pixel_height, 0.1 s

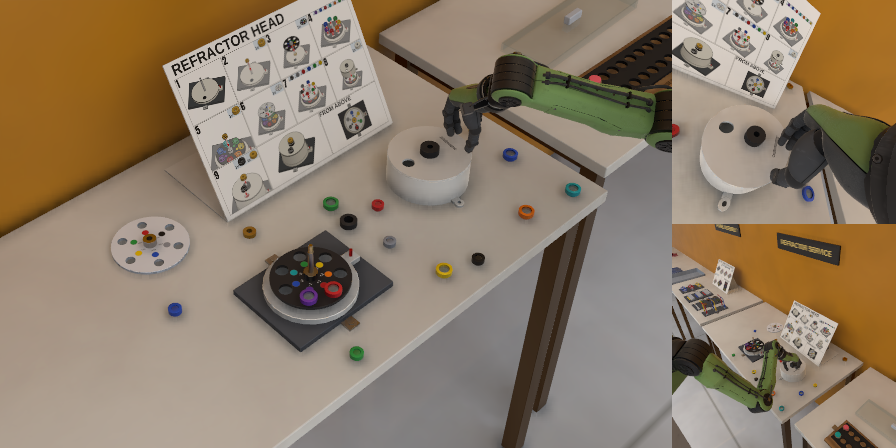R 242 1186 1436, -1 100 0, -41 0 91, 38, tips 15 20 124, 23 73 125, 6 73 125, -10 40 66. Base. Camera 1286, 1 70 71, 100 -1 0

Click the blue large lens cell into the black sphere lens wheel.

R461136100500500500501t500499500i500500500m500501500r500500500 B499500498
